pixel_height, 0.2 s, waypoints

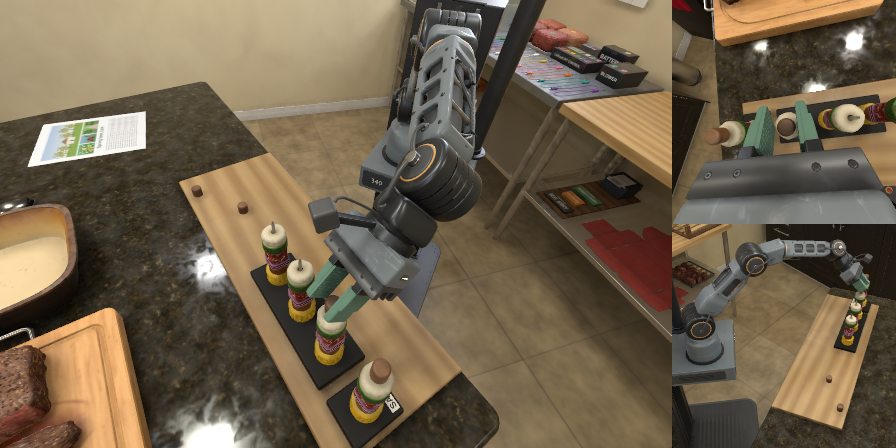R 11 355 199, -59 70 -40, -56 0 83, 28. Base. Camera 552, 4 74 68, 100 -5 0

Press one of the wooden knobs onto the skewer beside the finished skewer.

R330300195500500501504 B500500500
